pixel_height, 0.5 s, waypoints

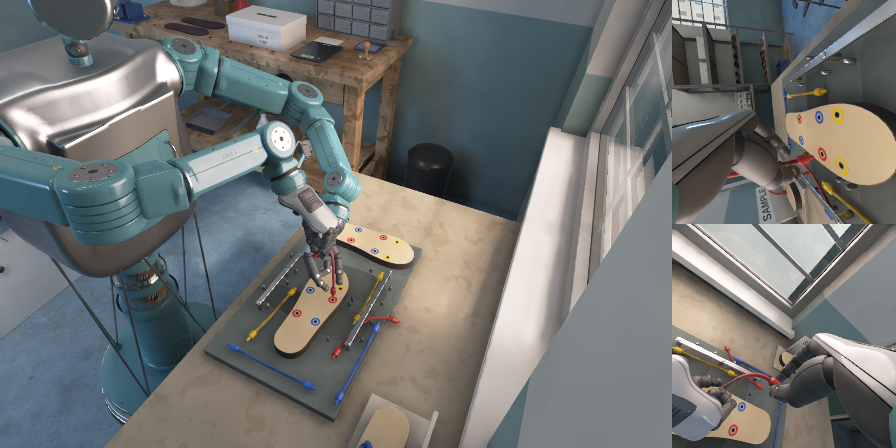R -14 579 590, 0 100 0, 74 1 -67, 0, tips 16 36 125, 16 59 127, 7 45 63. L 13 719 632, 38 71 -60, 84 1 54, 9, tips 15 -29 124, 15 -63 125, 6 -44 74. Base. Camera 817, 2 65 76, 100 -3 0

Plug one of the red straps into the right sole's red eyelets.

R318249239500500500499t500510497i501491497m500500501 L331283095500500500496t500496500i500502500m500500501 B500500500
